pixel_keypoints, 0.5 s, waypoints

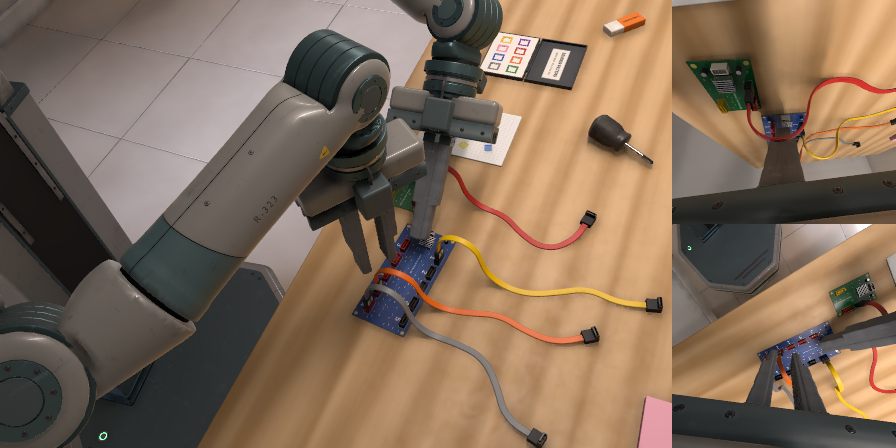R 45 35 745, 17 60 78, 89 -44 14, 22. L 106 6 805, -18 97 16, 91 22 -34, 0. Camera 683, -15 -60 -79

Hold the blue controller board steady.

R594400522582514520612492520 L602376518590518519576513519
